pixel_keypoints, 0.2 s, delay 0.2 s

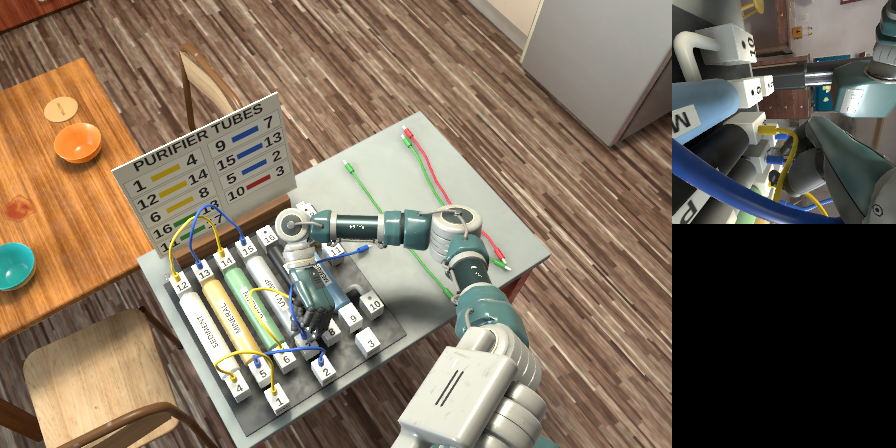R -65 222 1269, -36 89 29, 78 46 -44, 17, tips 17 23 125, 15 66 125, 6 43 74, -10 40 66, -21 38 63. Base. Camera 2092, -1 -50 -87

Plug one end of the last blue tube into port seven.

R488581493462650492473662494t498506499i500500500m500500500r500500500l500501498
